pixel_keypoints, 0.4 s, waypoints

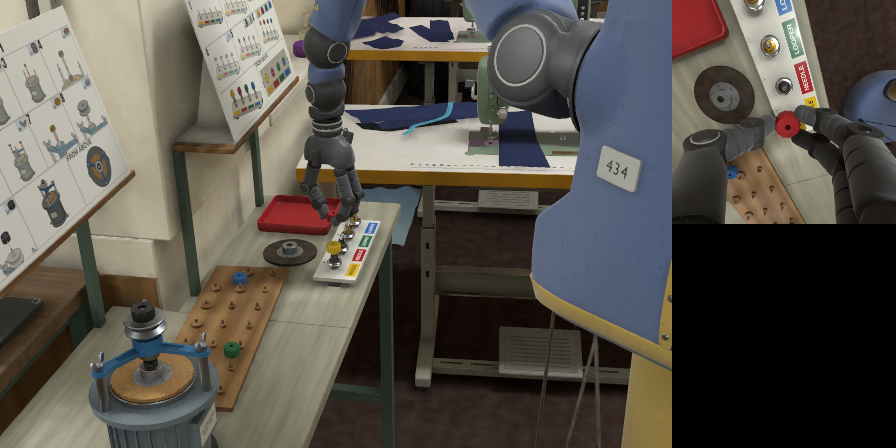R -9 -24 1882, 4 90 44, 81 23 -54, 17, tips 0 -20 175, 15 21 178, -15 19 177. Base. Camera 936, -4 -90 -44

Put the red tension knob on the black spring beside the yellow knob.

R500414521498490517507492524t500522491i500482493m500483493 B500500500
